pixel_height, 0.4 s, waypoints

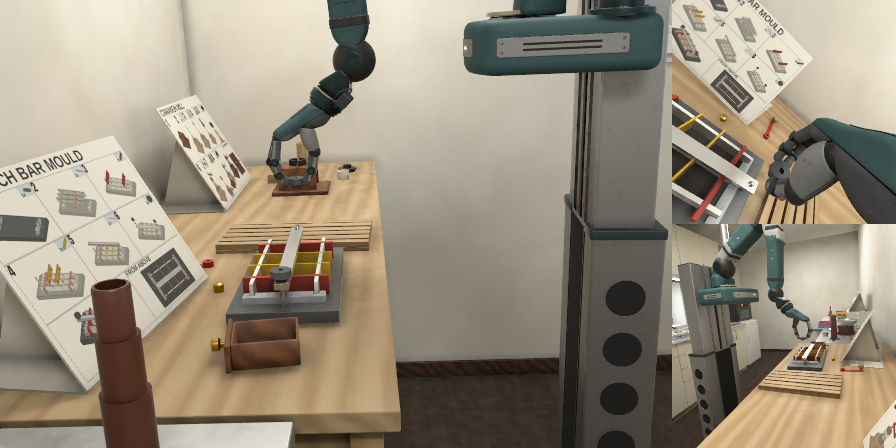R -86 246 1255, -1 100 0, -99 -1 14, 24, tips 16 28 124, 24 65 125, 6 67 125. Base. Camera 412, -1 26 97, 100 5 0

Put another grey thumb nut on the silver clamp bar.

R295192136500500500485t501514496i499494498m500492497 B500500500
